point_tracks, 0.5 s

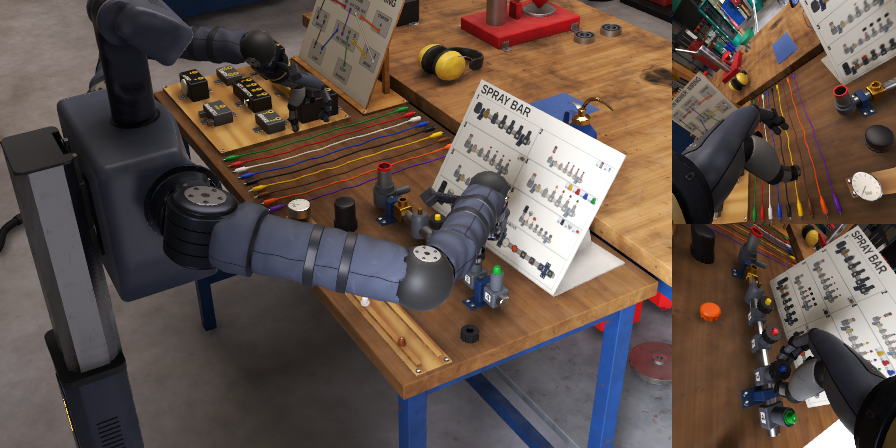R 270 53 1774, 5 84 54, 16 -54 83, 27, tips 14 25 124, 24 68 125, 6 67 125, -10 40 64, -21 39 58. L -57 -227 2033, 5 83 55, -80 37 -48, 60, tips 15 -9 124, 24 -84 125, 6 -85 126, -10 -40 66, -21 -39 60. Base. Camera 1985, -5 -83 -55
0: (478.4, 196.8, 1.709)
1: (475.8, 257.5, 1.754)
2: (476.6, 243.7, 1.793)
3: (0.014, 0.025, 0.124)
4: (0.024, 0.068, 0.125)
5: (0.006, 0.067, 0.125)
6: (-0.010, 0.040, 0.064)
7: (-0.021, 0.039, 0.058)
10: (305.3, 69.0, 1.967)
11: (294.1, 125.3, 2.013)
12: (323.7, 113.9, 2.052)
13: (0.015, -0.009, 0.124)
14: (0.024, -0.084, 0.125)
15: (0.006, -0.085, 0.126)
16: (-0.010, -0.040, 0.066)
17: (-0.021, -0.039, 0.060)
base: (0.000, 0.000, 0.000)

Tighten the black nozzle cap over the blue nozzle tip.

0: (478.3, 196.7, 1.709)
1: (469.6, 253.1, 1.767)
2: (481.8, 247.3, 1.781)
3: (0.017, 0.043, 0.120)
4: (0.023, 0.059, 0.123)
5: (0.006, 0.059, 0.122)
6: (-0.010, 0.040, 0.059)
7: (-0.020, 0.040, 0.054)
10: (305.0, 68.9, 1.967)
11: (294.0, 125.2, 2.013)
12: (323.5, 113.8, 2.052)
15: (0.006, -0.085, 0.125)
17: (-0.022, -0.039, 0.059)
